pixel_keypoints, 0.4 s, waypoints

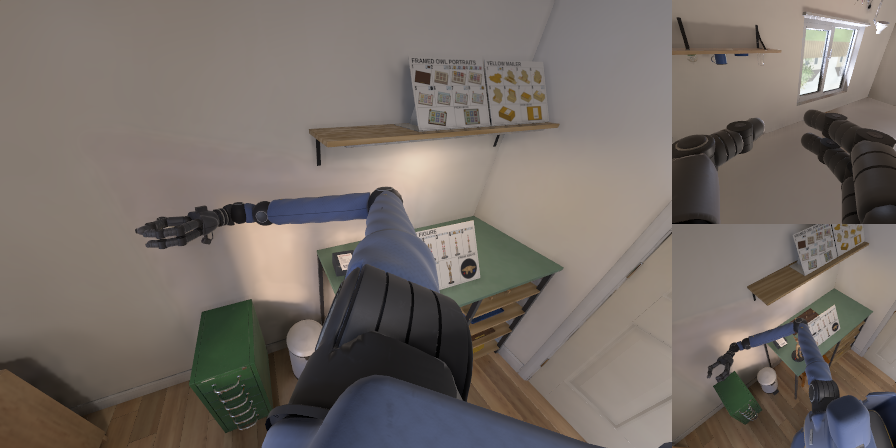R -505 27 610, -59 25 -77, 80 29 -52, 44, tips 0 -34 177, 15 32 178, -15 32 179. Base. Head -72 32. Camera 856, 0 -84 -53

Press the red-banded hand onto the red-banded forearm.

R361497498311508495318518502t500500500i500500500m500500500 B475467494 E502500
